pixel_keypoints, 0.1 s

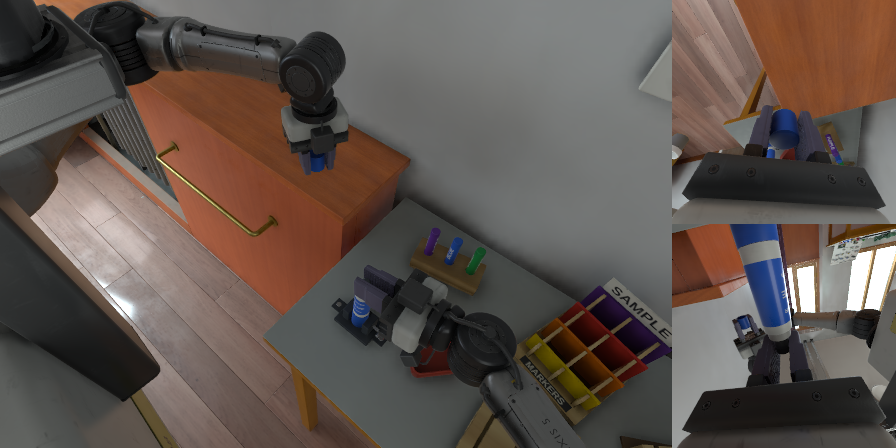R 46 87 581, -80 -43 42, -60 63 -50, 15. L -34 -110 686, -1 61 79, 94 -25 21, 29. Base. Camera 650, 2 -61 -79

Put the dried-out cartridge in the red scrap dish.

R606649486536572485525592490 L477315500491400499468407501 B500500500
